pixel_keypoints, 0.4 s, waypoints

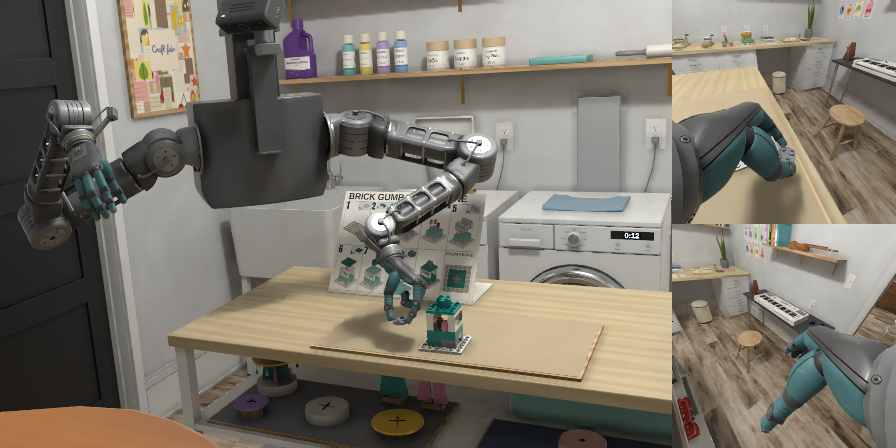R -439 -41 1512, 48 85 21, 6 21 -98, 96, tips 15 -12 123, 21 106 124, 4 106 125, -13 107 122. L 140 203 1664, -22 94 -26, -86 -6 51, 15, tips 15 -26 124, 15 -69 126, 6 -44 69, -10 -40 61. Base. Camera 645, -7 -97 -21

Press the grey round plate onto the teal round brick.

R248390500 L589514461568591465575594467t500494499i500506499m500500499r500499500 B500500500
